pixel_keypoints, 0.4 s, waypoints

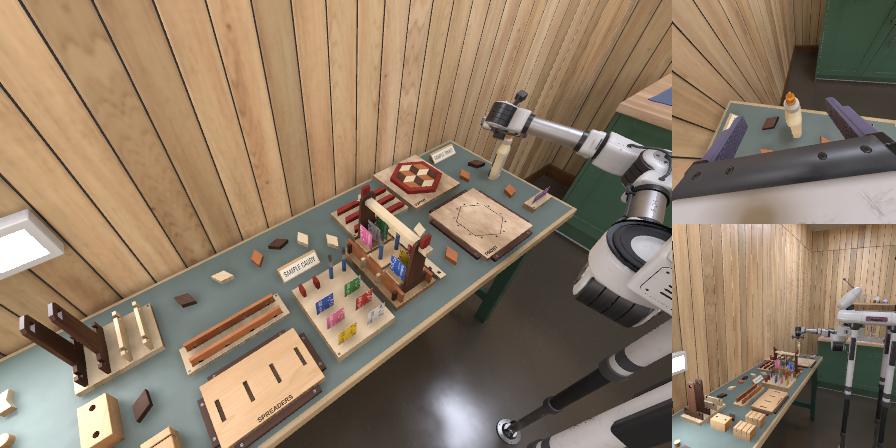R 574 -318 1089, 51 -7 86, 81 37 -45, 110. Base. Camera 809, -4 -69 -72

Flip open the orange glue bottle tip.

R667349505652351503691367502 B500500500
